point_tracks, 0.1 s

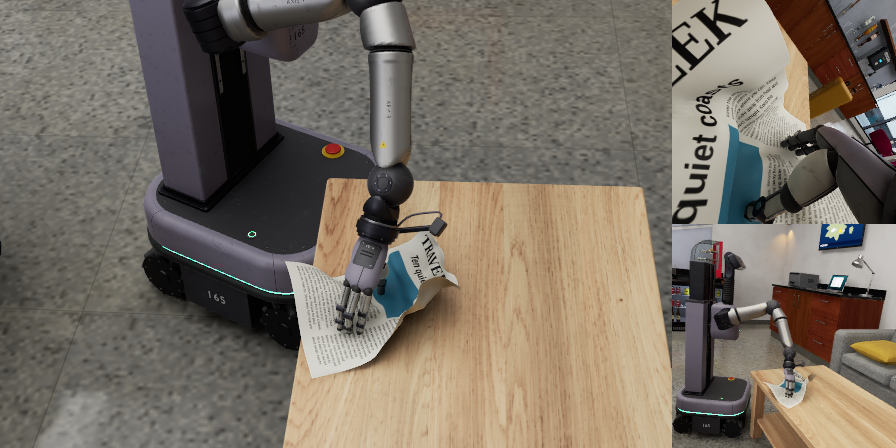R 49 131 1734, -2 74 67, -42 60 -68, 79, tips 15 -7 103, 18 80 106, 4 88 105, -11 90 102. Camera 1699, -5 -74 -67
0: (369.8, 251.8, 1.653)
1: (379.4, 287.4, 1.768)
2: (353.6, 329.2, 1.701)
3: (0.015, -0.007, 0.103)
4: (0.018, 0.080, 0.106)
5: (0.004, 0.088, 0.105)
6: (-0.011, 0.090, 0.102)

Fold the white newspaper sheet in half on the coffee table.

0: (359.2, 253.3, 1.656)
1: (374.4, 289.9, 1.767)
2: (338.5, 326.7, 1.710)
3: (0.014, -0.006, 0.103)
4: (0.018, 0.078, 0.107)
5: (0.004, 0.089, 0.105)
6: (-0.011, 0.090, 0.103)
